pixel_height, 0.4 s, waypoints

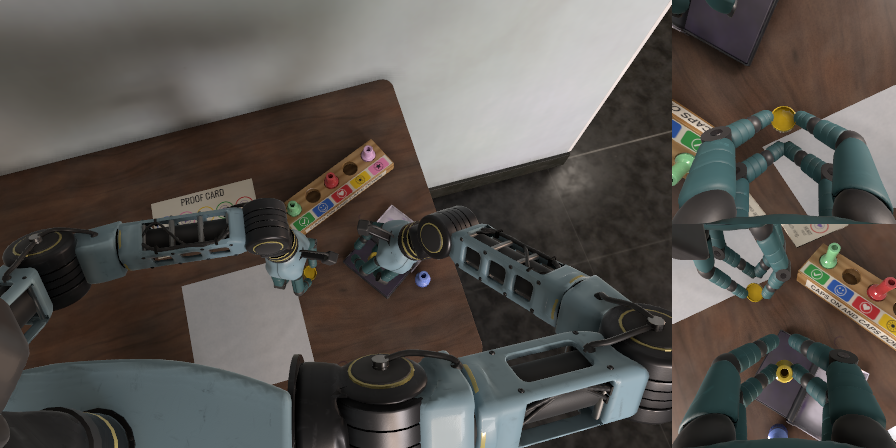R -10 935 294, -54 83 12, 22 0 98, 9, tips 19 -12 131, 19 12 131, -19 14 130, -19 -13 130. L -134 966 276, 10 99 -3, -22 0 -97, 20, tips 18 18 130, 19 -19 131, -19 -5 126, -19 5 126. Base. Camera 998, -7 93 35, 100 7 0

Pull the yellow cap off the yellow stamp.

R369257042500500499500i500500500m500483492r500517492 L300272019503500511486t500472485i500544470m500528479r500472479 B500500500
